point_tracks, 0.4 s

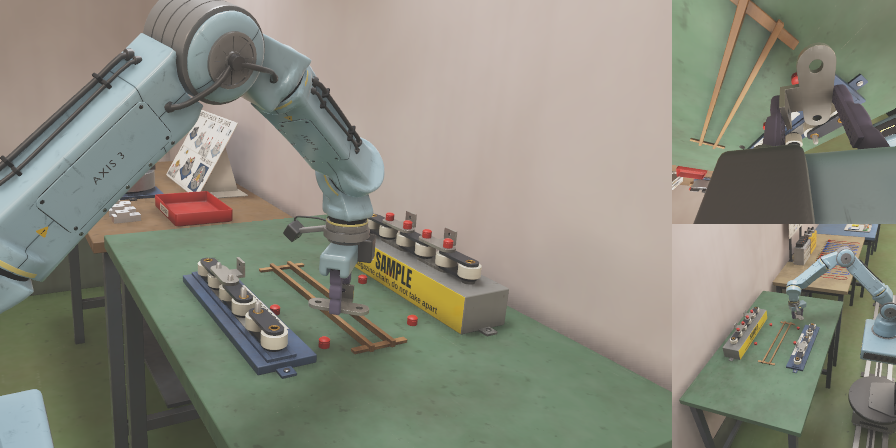R 12 107 951, -5 96 28, -24 27 -93, 47. Base. Camera 454, 5 -96 -28
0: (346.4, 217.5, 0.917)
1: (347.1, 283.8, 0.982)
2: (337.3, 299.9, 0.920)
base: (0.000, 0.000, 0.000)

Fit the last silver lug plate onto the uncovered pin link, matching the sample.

0: (321.7, 209.2, 0.927)
1: (328.3, 277.4, 0.985)
2: (308.7, 288.6, 0.937)
